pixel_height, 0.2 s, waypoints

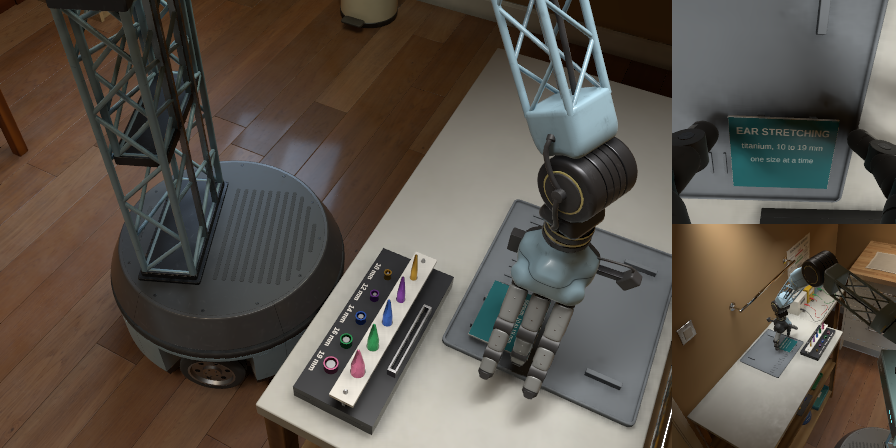R 285 834 559, 0 100 -1, -49 -1 -87, 119, tips 0 -72 176, 30 123 158, 0 70 178, -30 124 157. Base. Camera 881, 0 75 66, 100 0 0

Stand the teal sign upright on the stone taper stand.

R534317041500500500501t500500500i500502499m500500500r500500500 B500500500
